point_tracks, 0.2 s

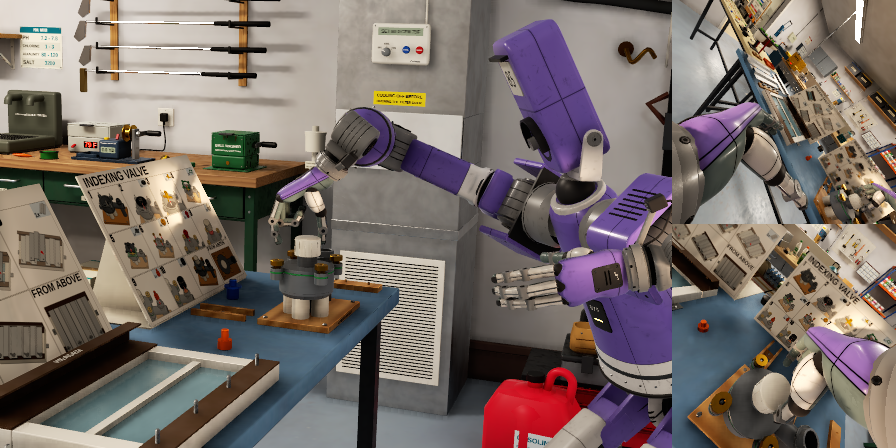R -74 27 1688, -2 98 19, -99 -4 10, 45, tips 3 1 123, 15 80 125, 6 43 74, -10 41 66. L 268 65 1284, -68 2 73, 70 -27 66, 96, tips 15 12 123, 21 -106 124, 4 -106 125, -13 -107 122. Base. Camera 1373, 3 -98 -18
0: (296.2, 173.7, 1.665)
1: (312.7, 238.2, 1.684)
2: (278.1, 236.7, 1.691)
3: (0.003, 0.001, 0.123)
4: (0.015, 0.080, 0.125)
5: (0.006, 0.043, 0.074)
6: (-0.010, 0.041, 0.066)
10: (599.2, 270.4, 1.196)
11: (546.3, 256.8, 1.322)
12: (500.0, 281.6, 1.246)
13: (0.015, 0.012, 0.123)
14: (0.021, -0.106, 0.124)
15: (0.004, -0.106, 0.125)
16: (-0.013, -0.107, 0.122)
base: (0.000, 0.000, 0.000)

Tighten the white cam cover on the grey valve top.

0: (296.8, 175.7, 1.638)
1: (309.7, 241.4, 1.657)
2: (280.6, 239.7, 1.663)
3: (0.018, 0.014, 0.124)
4: (0.015, 0.082, 0.125)
10: (598.3, 271.4, 1.195)
11: (545.5, 257.6, 1.321)
12: (499.0, 282.7, 1.245)
base: (0.000, 0.000, 0.001)
